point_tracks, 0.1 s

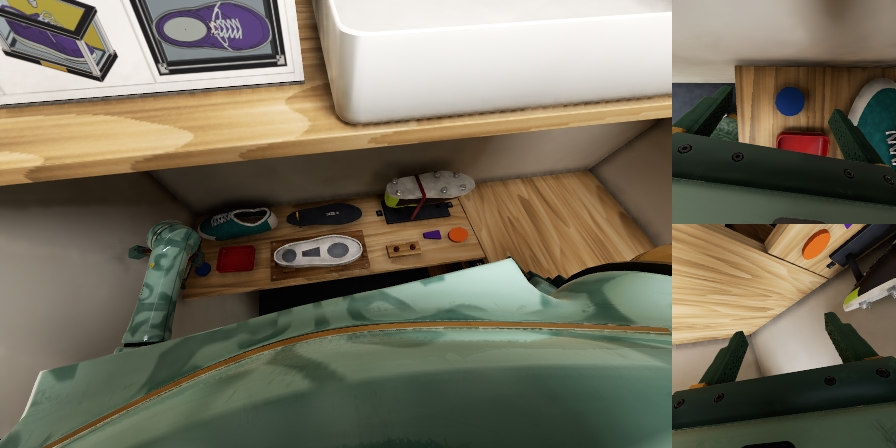R 459 115 532, 29 -35 89, -86 -50 9, 88. L -427 123 653, -38 42 82, 7 -88 48, 110. Base. Camera 718, 0 -48 -88
0: (558.6, 305.7, 0.425)
1: (550.1, 283.3, 0.527)
2: (507.2, 259.9, 0.537)
10: (180.9, 252.5, 0.554)
11: (196.5, 244.7, 0.684)
12: (179.3, 287.9, 0.622)
base: (0.000, 0.000, 0.000)

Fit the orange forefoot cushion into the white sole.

0: (548.0, 290.9, 0.448)
1: (531.4, 279.2, 0.562)
2: (502.6, 248.5, 0.558)
10: (180.9, 252.6, 0.554)
11: (196.5, 244.9, 0.684)
12: (179.3, 288.0, 0.622)
